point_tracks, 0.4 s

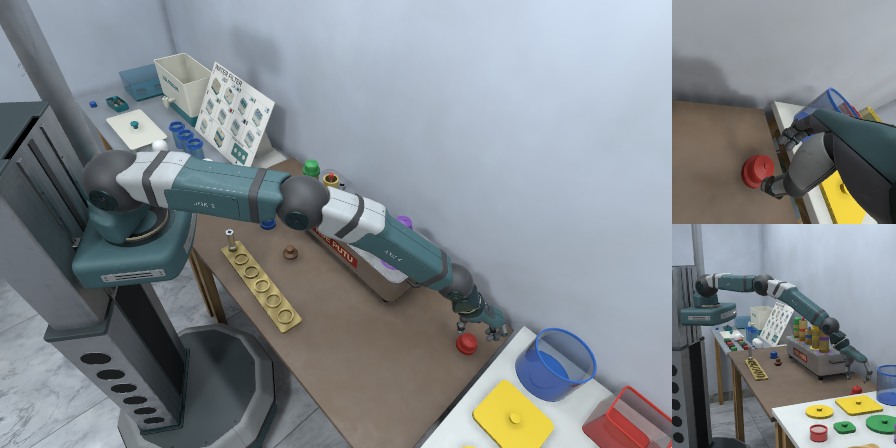R 346 267 916, -6 69 72, 99 13 -5, 54, tips 15 13 125, 24 81 126, 6 81 125. Camera 900, 6 -69 -72
0: (492.3, 305.0, 0.830)
1: (459.7, 328.7, 0.918)
2: (489.7, 333.2, 0.914)
3: (0.015, 0.013, 0.125)
4: (0.024, 0.081, 0.126)
5: (0.006, 0.081, 0.125)

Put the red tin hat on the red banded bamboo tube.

0: (490.6, 307.7, 0.838)
1: (458.4, 330.9, 0.926)
2: (488.2, 335.4, 0.923)
3: (0.015, 0.012, 0.124)
